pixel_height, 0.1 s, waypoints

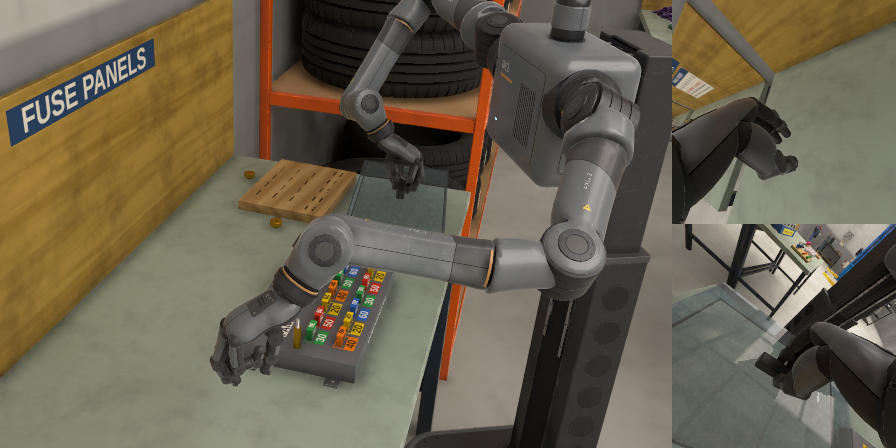R 200 767 1688, 0 100 -1, 99 0 -17, 13, tips 16 32 123, 25 60 125, 6 61 124, -13 40 60. L -87 705 890, 1 100 -1, 94 -1 34, 30, tips 17 -24 124, 26 -70 125, 6 -70 124, -13 -40 67. Base. Camera 872, 2 46 89, 100 -5 0

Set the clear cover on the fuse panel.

R403158176501501500489t507540479i498478490m500481490r500501499 L249368168500501500501t500500500i500500500m500500500r500500500 B500500500
